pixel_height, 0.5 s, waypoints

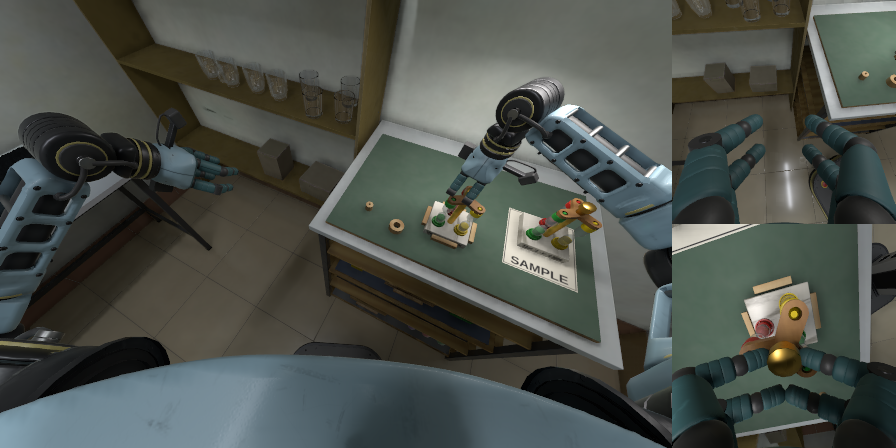R 303 420 354, -2 100 1, -67 -1 -74, 21, tips 19 -18 109, 19 19 110, -19 8 104, -19 -6 104. L -251 350 354, 37 75 55, 83 0 -56, 43, tips 19 29 131, 19 -30 131, -19 -29 131, -19 29 131. Base. Camera 552, 0 84 54, 100 0 0

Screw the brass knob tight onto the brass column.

R468193132497649501485t500509495i500488493m500501500r500499500 L219173203500500500499t500501500i500500500m500500500r500500500 B500500500
